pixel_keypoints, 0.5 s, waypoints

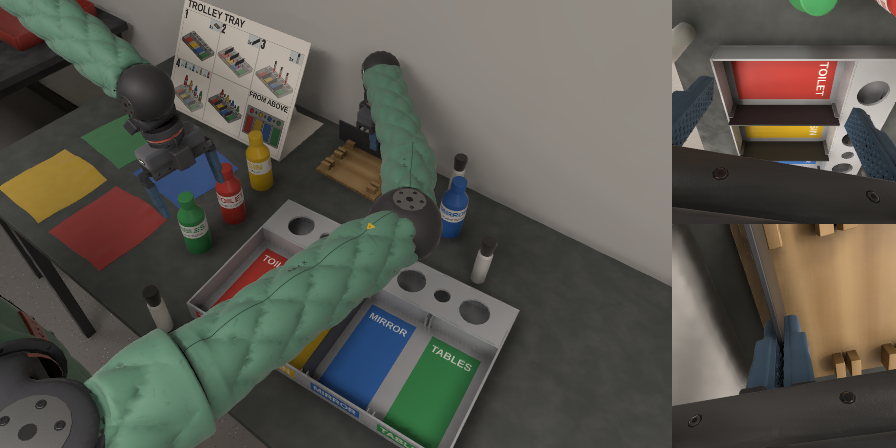R 100 -201 1344, 0 67 75, -62 59 -52, 3. L -266 -57 988, 18 74 65, 72 -55 43, 110. Base. Camera 922, 0 -67 -75

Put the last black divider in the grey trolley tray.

R541286454540348456537353459 L332372500385426500327481500 B500500500
